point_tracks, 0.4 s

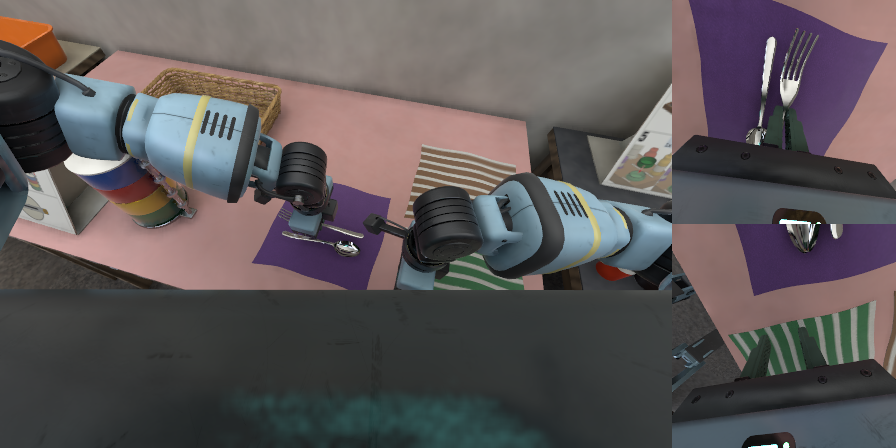R 126 103 502, -3 49 87, 30 -82 48, 40. L -39 -3 582, 5 33 94, 29 -91 30, 6. Base. Head 0 60. Camera 1354, 0 -50 -87
0: (421.3, 252.1, 0.398)
1: (398.4, 292.1, 0.488)
2: (404.1, 263.2, 0.516)
10: (309.7, 198.8, 0.469)
11: (319.2, 216.3, 0.586)
12: (315.6, 227.0, 0.578)
base: (0.000, 0.000, 0.000)
head: (0.002, 1.048)

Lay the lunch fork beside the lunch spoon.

0: (427.9, 258.2, 0.396)
1: (405.2, 297.7, 0.486)
2: (410.5, 268.4, 0.514)
10: (313.1, 206.0, 0.486)
11: (321.9, 221.7, 0.603)
12: (318.5, 231.8, 0.596)
